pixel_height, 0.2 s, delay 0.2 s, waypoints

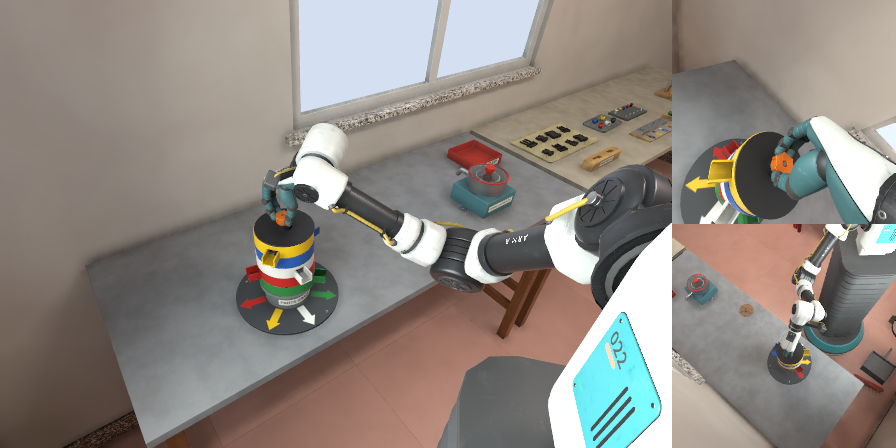R -96 548 698, -1 100 0, -72 0 69, 20, tips 14 28 124, 24 62 125, 5 65 125, -10 43 56, -22 41 51. Base. Camera 790, 2 63 78, 100 -3 0

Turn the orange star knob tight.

R281215242500552499486t504531488i498489495m501482492r500500500l500500500 B500500500
